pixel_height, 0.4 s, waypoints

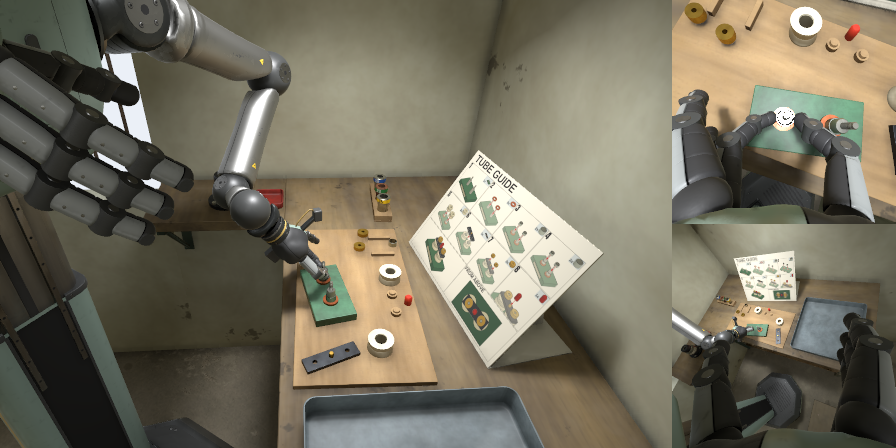R -143 124 288, 66 61 45, 44 17 -88, 126, tips 0 -75 145, 23 74 147, 0 74 147, -23 74 147. L -19 628 747, 58 79 21, 35 -1 -94, 18, tips 0 20 145, 23 -87 140, 0 -16 147, -23 -87 140. Base. Camera 695, 1 56 83, 100 -3 0

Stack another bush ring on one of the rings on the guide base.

R130136572500500500500 L319268066500500500484t500496499i500500500m500506498r500500500 B500500500
